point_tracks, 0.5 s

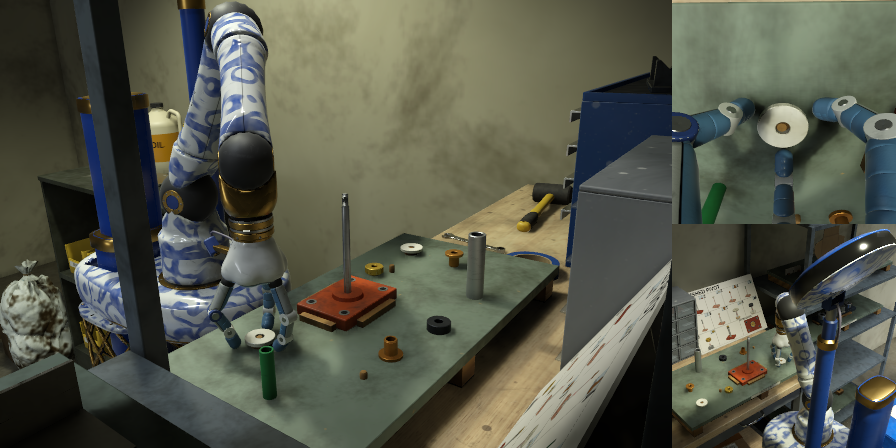R -108 157 818, 3 95 31, 93 -14 33, 56, tips 0 -36 146, 31 18 147, -31 18 147. Base. Camera 477, -3 -95 -31
0: (253.1, 254.5, 0.780)
1: (233.2, 338.0, 0.805)
2: (284.9, 327.2, 0.830)
3: (0.000, -0.036, 0.146)
4: (0.031, 0.018, 0.147)
5: (-0.031, 0.018, 0.147)
base: (0.000, 0.000, 0.000)

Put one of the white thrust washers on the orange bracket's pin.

0: (253.4, 255.9, 0.781)
1: (237.9, 338.3, 0.808)
2: (280.9, 329.4, 0.829)
3: (0.000, -0.026, 0.146)
4: (0.026, 0.015, 0.147)
5: (-0.026, 0.015, 0.147)
